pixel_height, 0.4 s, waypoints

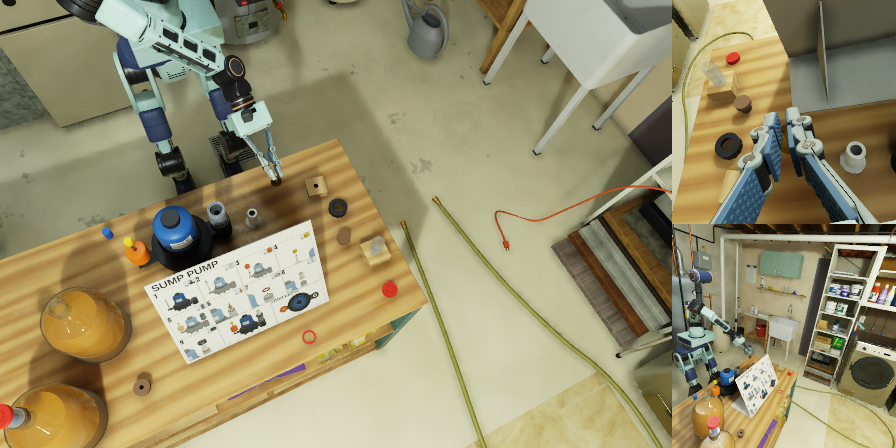R -73 1170 670, 43 60 -67, -84 1 -54, 8. Base. Camera 1388, 7 91 41, 100 -8 0

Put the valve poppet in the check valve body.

R216190233500529501492 B500500500
